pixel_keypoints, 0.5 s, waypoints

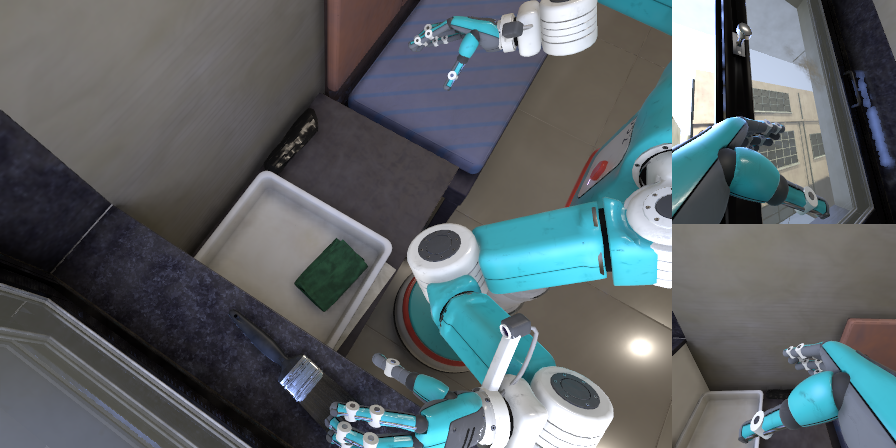R 128 -215 581, -66 59 46, -53 -80 27, 63, tips 10 -8 81, 14 69 82, 3 70 83, -8 70 80, -19 69 68. L 21 125 334, -87 -28 40, 46 -22 86, 63, tips 10 8 81, 14 -69 82, 3 -70 83, -8 -70 80, -19 -69 68. Camera 1031, 2 -35 -93

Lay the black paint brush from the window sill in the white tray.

R669150500612293500576228500 L596759884534665862483708971
